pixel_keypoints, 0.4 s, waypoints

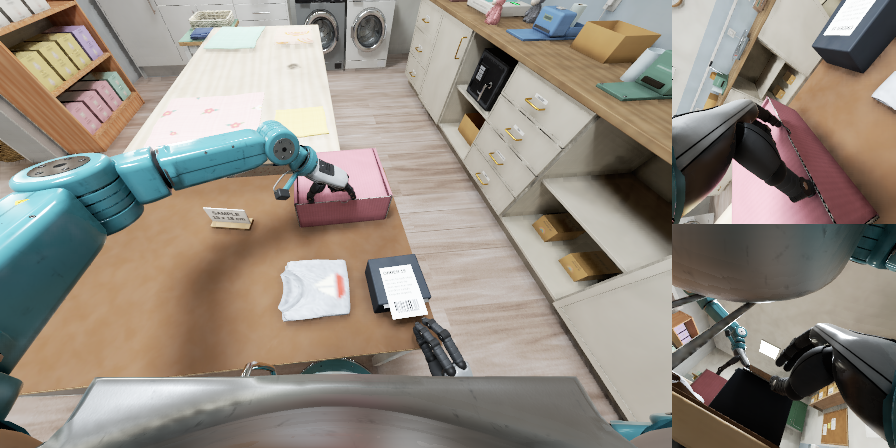R 170 214 450, -46 -67 59, -2 -65 -76, 18, tips 16 32 123, 21 64 124, 4 67 124. L -10 -71 604, -2 40 92, -100 7 -5, 68, tips 18 9 122, 15 -105 123, 6 -44 74. Base. Head 0 54. Camera 1365, 0 -58 -81

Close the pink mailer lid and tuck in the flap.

R627750519577656517583647504t499494502i500503501m500500501 L495425487479466490509464489t501499500i500500500m500500500
